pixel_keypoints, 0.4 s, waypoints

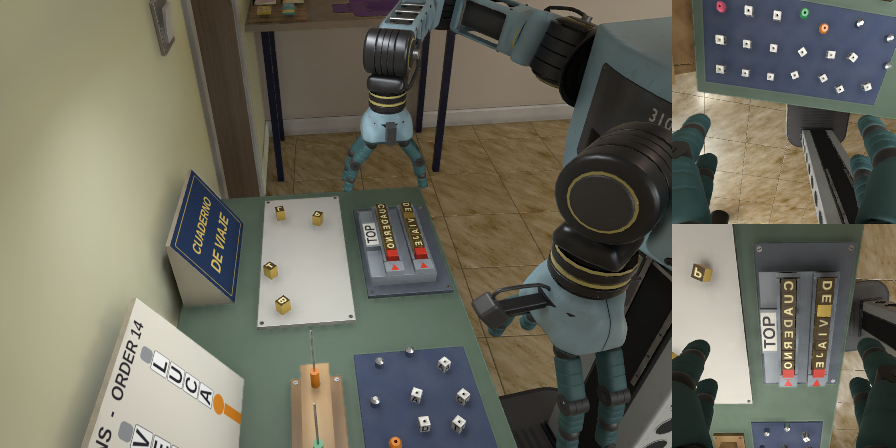R 85 -82 877, 3 79 61, 100 -7 5, 112, tips 18 -66 131, 19 66 131, -19 65 131, -19 -66 131. L 201 144 476, 3 78 62, -21 -60 77, 112, tips 19 66 131, 19 -66 131, -19 -66 131, -19 66 131. Base. Camera 1504, -3 -79 -62

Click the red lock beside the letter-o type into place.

R541278527504377526576370526i500500500m500501500r500500500 L742591500674646500749819500 B500500500
